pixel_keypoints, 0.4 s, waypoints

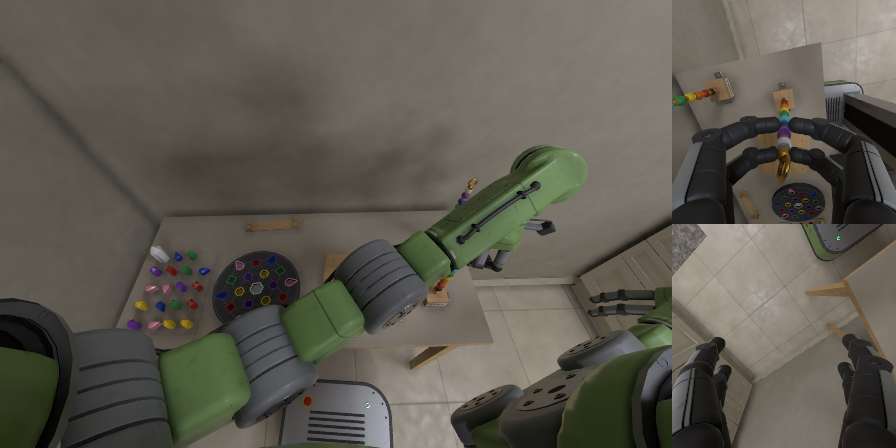R 646 217 572, 0 58 81, -83 -46 33, 126, tips 18 -74 147, 18 74 147, -18 74 147, -18 -74 147. L 320 69 608, 1 58 82, -19 80 -57, 7, tips 18 11 131, 18 -11 131, -18 -13 132, -18 13 131. Base. Camera 813, 0 -58 -81

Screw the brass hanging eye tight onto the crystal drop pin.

R854621500 L661506488631554497638549481t500500500i500500500m500503499r500496499 B500500500
